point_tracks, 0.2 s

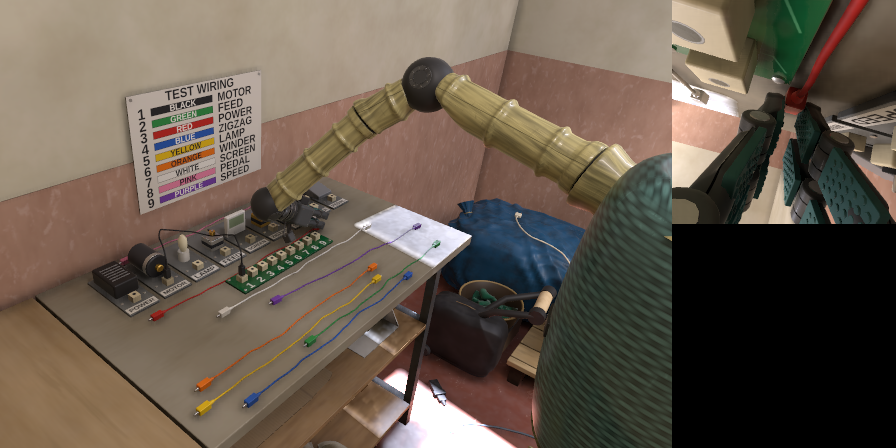R -50 -16 1511, 52 14 84, -76 -36 54, 12. Base. Camera 773, 7 -87 -50
0: (292.9, 210.6, 1.410)
1: (321.8, 219.4, 1.502)
2: (313.5, 215.4, 1.519)
base: (0.000, 0.000, 0.000)

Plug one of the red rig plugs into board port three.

0: (292.9, 201.9, 1.393)
1: (320.0, 212.0, 1.489)
2: (314.8, 209.2, 1.500)
